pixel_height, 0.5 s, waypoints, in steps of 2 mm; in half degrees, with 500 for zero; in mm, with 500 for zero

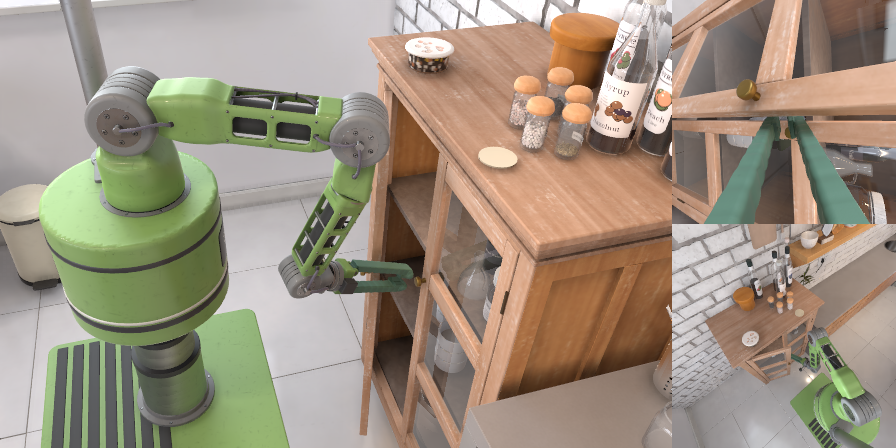R 180 1091 1154, 76 45 46, 40 -89 21, 14. Camera 1898, 1 62 78, 100 -2 0

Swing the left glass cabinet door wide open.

R376271405492481520500
